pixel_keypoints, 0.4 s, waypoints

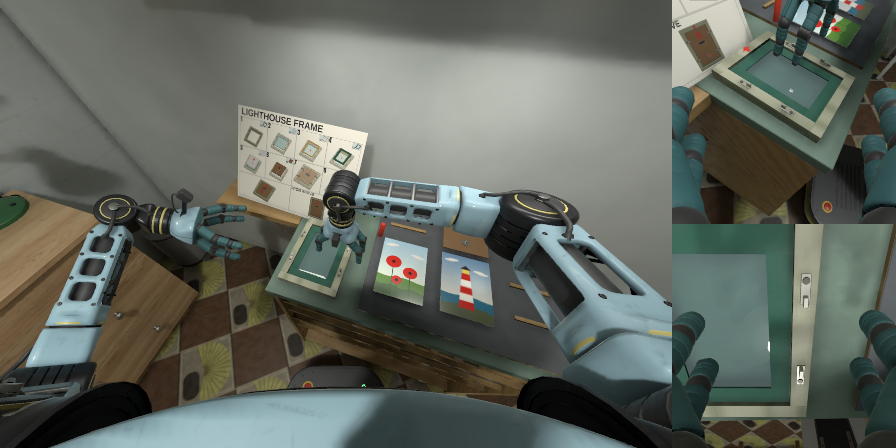R 13 68 623, 0 59 81, 94 26 -19, 100, tips 19 -59 131, 19 57 132, -19 57 131, -19 -57 132. L -240 17 549, 89 16 42, 21 68 -70, 112, tips 19 66 131, 19 -66 131, -19 -66 131, -19 66 131. Base. Camera 603, 0 -60 -80

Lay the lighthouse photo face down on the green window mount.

R569494444513495377547537495t500481493i500521492m500521492r500479492 L345497498400539499405483499 B500500500
